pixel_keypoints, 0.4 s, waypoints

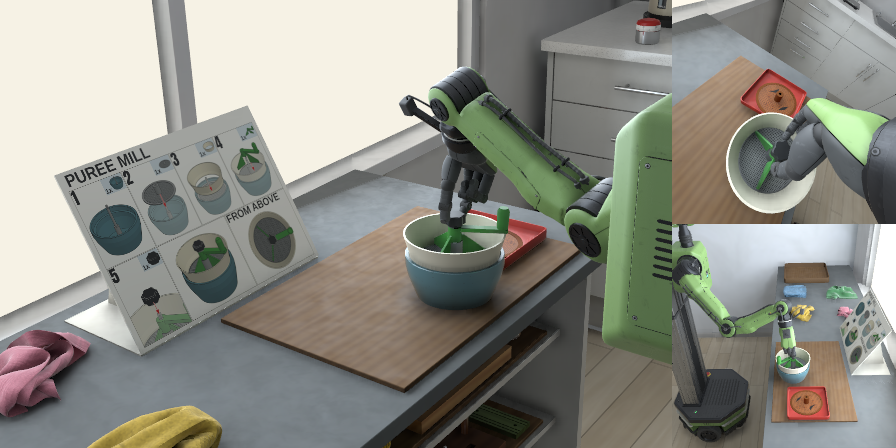R 188 -18 1560, -20 94 28, 59 -11 80, 25, tips 14 19 124, 15 74 125, 6 44 68, -10 40 60. Base. Camera 764, -5 -92 -40

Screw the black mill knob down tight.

R600373508618485496612479504t501499500i500501500m500500505r500500505 B500500500
